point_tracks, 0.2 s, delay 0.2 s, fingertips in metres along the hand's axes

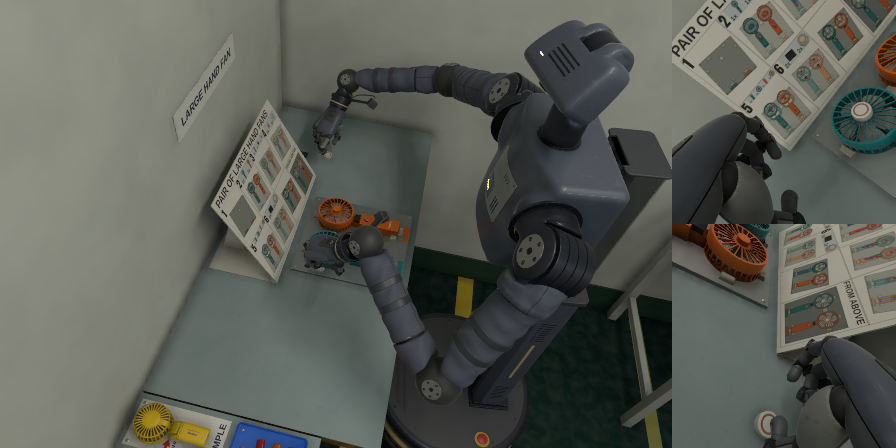R -22 -240 1667, -9 66 75, -54 60 -59, 24, tips 16 20 106, 16 74 108, 7 44 74, -10 40 66, -21 39 60. L -30 100 1264, -8 62 78, 82 49 -30, 21, tips 17 -22 107, 17 -72 108, 6 -43 74, -10 -40 66, -21 -39 60. Base. Camera 1169, 6 -64 -76
0: (331.2, 118.2, 1.577)
1: (331.9, 145.0, 1.680)
2: (324.5, 152.0, 1.654)
3 thumb: (0.016, 0.020, 0.106)
4 index: (0.016, 0.074, 0.108)
5 middle: (0.007, 0.044, 0.074)
6 ring: (-0.010, 0.040, 0.066)
7 little: (-0.021, 0.039, 0.060)
10: (326.1, 234.2, 1.171)
11: (329.5, 268.4, 1.258)
12: (315.9, 259.8, 1.270)
13 thumb: (0.017, -0.022, 0.107)
14 index: (0.017, -0.072, 0.108)
15 middle: (0.006, -0.043, 0.074)
16 ring: (-0.010, -0.040, 0.066)
17 little: (-0.021, -0.039, 0.060)
base: (0.000, 0.000, 0.000)

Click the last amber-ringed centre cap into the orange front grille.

0: (328.5, 114.4, 1.591)
1: (330.0, 141.3, 1.693)
2: (322.2, 148.1, 1.668)
10: (326.1, 234.3, 1.171)
11: (329.6, 268.5, 1.258)
12: (315.9, 259.8, 1.270)
13 thumb: (0.016, -0.022, 0.106)
14 index: (0.016, -0.073, 0.108)
15 middle: (0.007, -0.043, 0.074)
17 little: (-0.021, -0.039, 0.059)
